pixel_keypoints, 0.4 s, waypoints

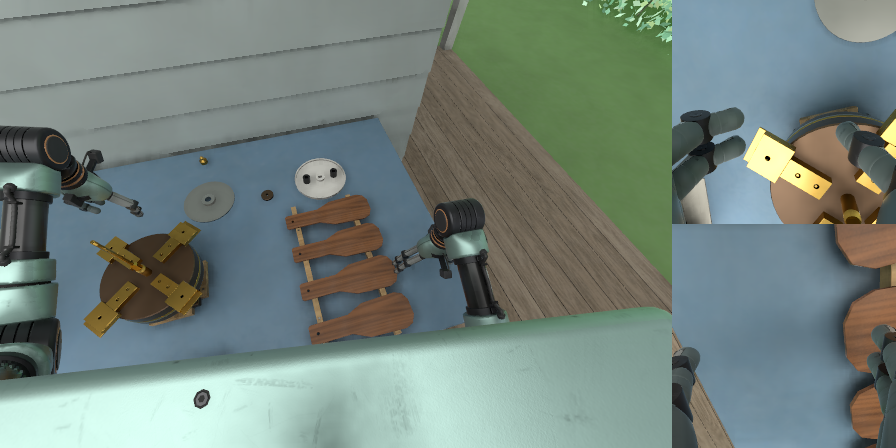R 237 106 713, 0 50 86, -99 9 -5, 126, tips 0 -75 146, 12 74 147, -12 74 147. L -534 -36 639, -18 36 91, 98 16 13, 68, tips 0 49 145, 12 -36 138, -12 -36 138. Base. Camera 750, 0 -50 -87

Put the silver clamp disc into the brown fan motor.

R601528500 L273427547311469536289441552t500486488i500504493m500503493 B500500500
